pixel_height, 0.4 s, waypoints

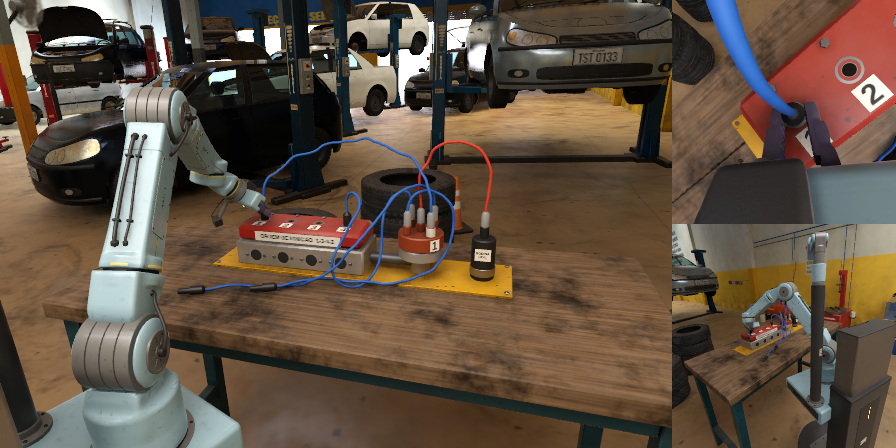R -225 386 1229, 54 71 45, 65 -1 -76, 21. Base. Camera 529, -2 33 94, 100 5 0

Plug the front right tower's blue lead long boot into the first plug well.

R259209144500500500513 B500500500
